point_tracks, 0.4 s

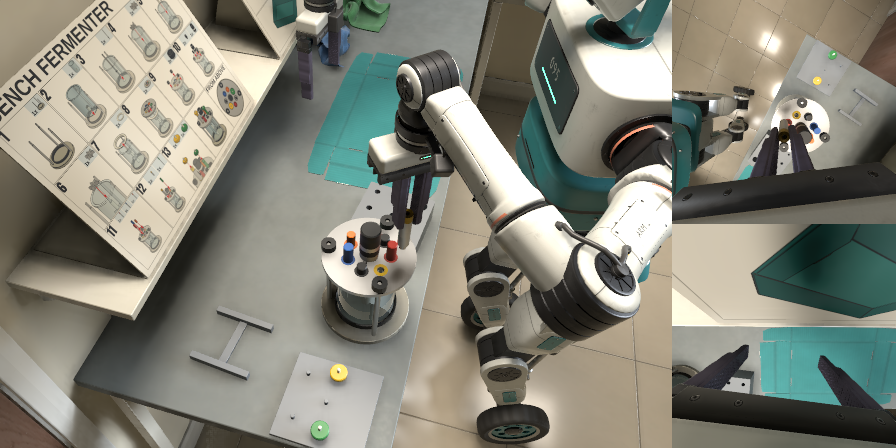R -33 -330 1226, -1 64 77, 41 -70 58, 128. L 112 -11 872, 0 63 78, -94 27 -22, 19. Base. Camera 973, 0 -63 -77
0: (319.3, 25.0, 1.133)
1: (305.6, 93.3, 1.183)
2: (333.8, 56.7, 1.269)
10: (414.4, 161.1, 0.779)
11: (394.8, 219.0, 0.868)
12: (417.1, 212.5, 0.876)
base: (0.000, 0.000, 0.000)

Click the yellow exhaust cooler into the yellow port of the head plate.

0: (319.1, 24.9, 1.133)
1: (305.4, 93.2, 1.183)
2: (333.7, 56.6, 1.269)
10: (389.4, 183.0, 0.797)
11: (375.7, 237.7, 0.885)
12: (391.1, 231.6, 0.893)
